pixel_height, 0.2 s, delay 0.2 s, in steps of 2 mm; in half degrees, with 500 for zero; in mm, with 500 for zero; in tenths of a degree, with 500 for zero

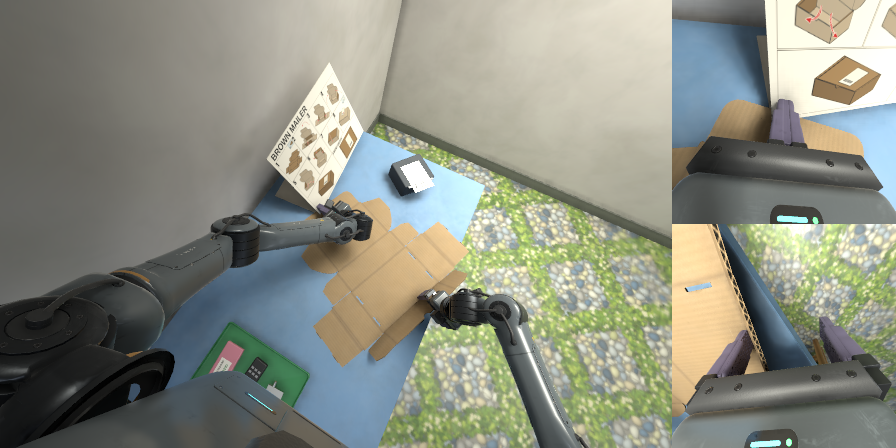R 312 861 44, -3 100 5, 62 6 -78, 94. L -53 840 388, -60 57 56, 68 -1 74, 0. Base. Camera 1673, 0 93 36, 100 0 0

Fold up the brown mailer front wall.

R435313400493501495500 L316206414500499501501
